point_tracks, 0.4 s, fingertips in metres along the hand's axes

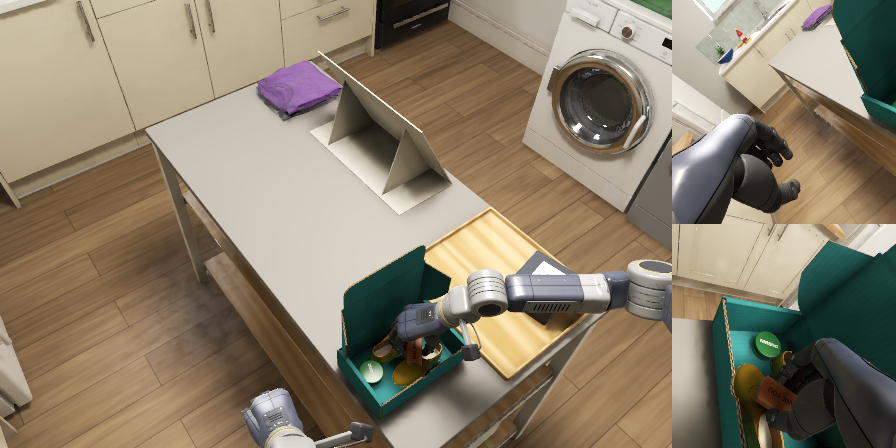R 158 263 1161, 1 65 76, -100 -7 6, 27, tips 14 22 125, 21 63 126, 5 64 126, -12 63 121, -28 59 109. L -88 332 926, -6 52 85, 41 79 -45, 24, tips 15 -27 124, 21 -67 126, 4 -66 125, -12 -67 122, -27 -69 109. Base. Camera 1111, 0 -65 -76
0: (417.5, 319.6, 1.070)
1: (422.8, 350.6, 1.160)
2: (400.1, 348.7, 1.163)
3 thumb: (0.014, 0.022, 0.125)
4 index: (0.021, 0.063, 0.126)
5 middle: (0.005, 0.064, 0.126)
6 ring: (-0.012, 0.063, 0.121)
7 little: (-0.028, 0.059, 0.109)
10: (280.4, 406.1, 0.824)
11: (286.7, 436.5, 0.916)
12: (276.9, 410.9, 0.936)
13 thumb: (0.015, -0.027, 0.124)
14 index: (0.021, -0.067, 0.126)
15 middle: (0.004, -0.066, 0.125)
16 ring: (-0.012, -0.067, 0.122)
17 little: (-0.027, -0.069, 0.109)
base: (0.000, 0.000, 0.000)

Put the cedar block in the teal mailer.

0: (417.6, 319.9, 1.071)
1: (424.2, 350.9, 1.160)
2: (398.7, 348.9, 1.164)
3 thumb: (0.014, 0.018, 0.125)
4 index: (0.021, 0.067, 0.126)
5 middle: (0.005, 0.067, 0.126)
6 ring: (-0.013, 0.067, 0.122)
7 little: (-0.028, 0.063, 0.109)
10: (280.5, 406.0, 0.824)
11: (286.7, 436.5, 0.916)
12: (277.0, 410.8, 0.937)
13 thumb: (0.015, -0.028, 0.124)
14 index: (0.021, -0.067, 0.125)
